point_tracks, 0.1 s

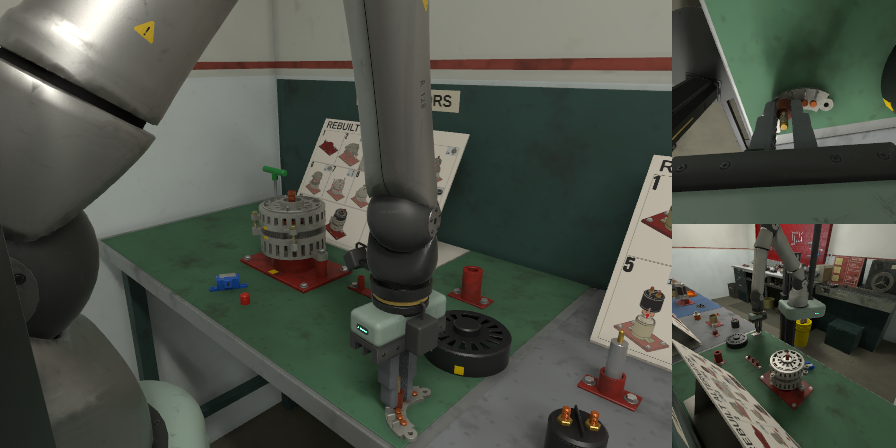R 73 202 575, 1 95 32, 79 -20 58, 14. Base. Camera 404, -1 -95 -32
0: (399.0, 301.3, 0.537)
1: (385.3, 395.9, 0.565)
2: (405.6, 384.3, 0.585)
base: (0.000, 0.000, 0.000)

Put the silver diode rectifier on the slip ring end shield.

0: (397.4, 280.5, 0.535)
1: (388.0, 373.9, 0.568)
2: (400.1, 367.8, 0.579)
